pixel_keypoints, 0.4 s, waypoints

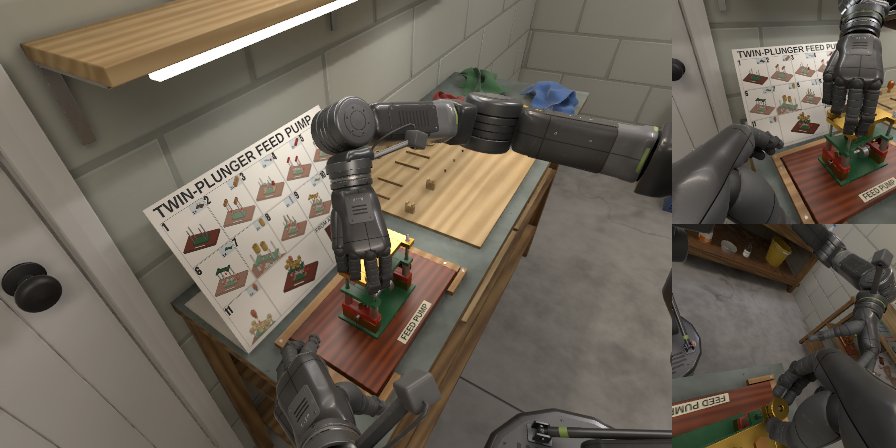R 56 76 585, 8 75 65, 15 64 -75, 21, tips 15 29 125, 24 65 125, 6 64 126, -10 40 66, -22 39 60. L 9 188 483, 36 22 91, 74 53 -42, 96, tips 15 12 123, 21 -106 124, 4 -106 125, -13 -107 122, -28 -104 102. Base. Camera 610, -8 -75 -65

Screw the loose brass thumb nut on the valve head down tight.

R533482500537565488534582512t501508497i499497499m500496498r500500497l501501498 L466745501543771500474676501 B500500500
